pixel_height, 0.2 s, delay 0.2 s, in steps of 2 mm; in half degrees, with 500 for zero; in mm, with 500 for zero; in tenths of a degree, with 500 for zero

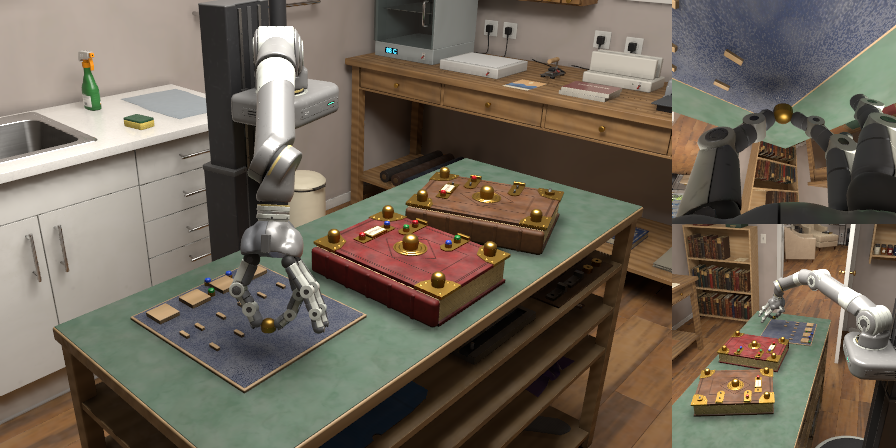R -120 672 1060, -4 91 -40, 99 -1 -11, 20, tips 0 -24 175, 30 95 176, 0 19 177, -30 95 176. Base. Camera 1616, 0 42 91, 100 0 0

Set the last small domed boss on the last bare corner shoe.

R303287487500484501485t500516494i500500500m500477491r500500500
